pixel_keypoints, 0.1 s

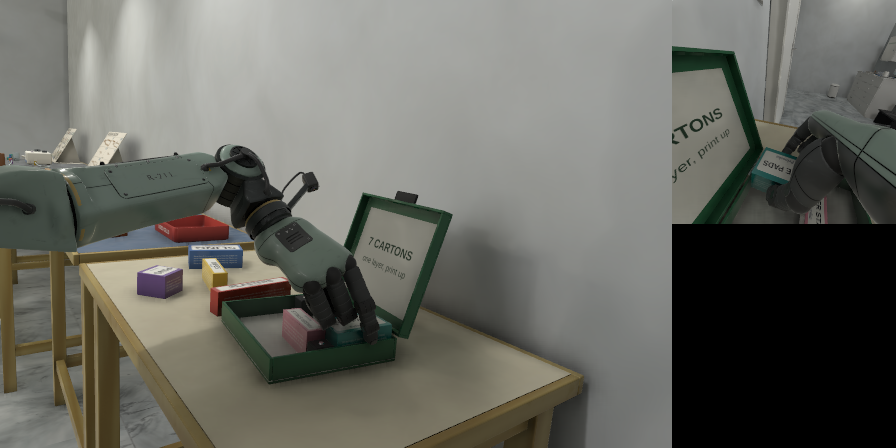R 23 132 624, 40 87 28, 47 6 -88, 34, tips 19 20 149, 20 91 150, 8 54 76, -13 52 67. Base. Camera 274, 7 -98 -16

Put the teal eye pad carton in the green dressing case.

R479529500506638503527654497t501500500i500501500m500500500r500500500 B500500500
